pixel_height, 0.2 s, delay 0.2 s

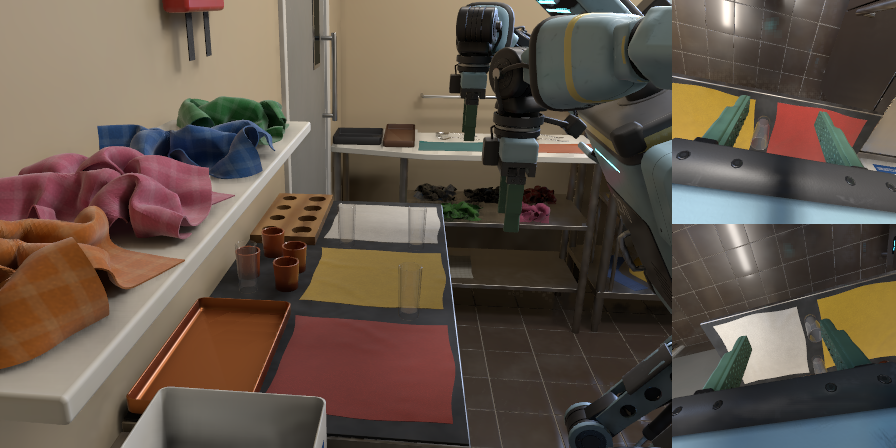R 272 254 1257, -2 100 0, -15 0 -99, 79. L 256 303 871, -1 100 0, -15 0 -99, 74. Base. Camera 498, 0 34 94, 100 1 0

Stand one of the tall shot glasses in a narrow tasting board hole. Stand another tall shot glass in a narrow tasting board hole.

R458146213503500518487 L486223176503500518492
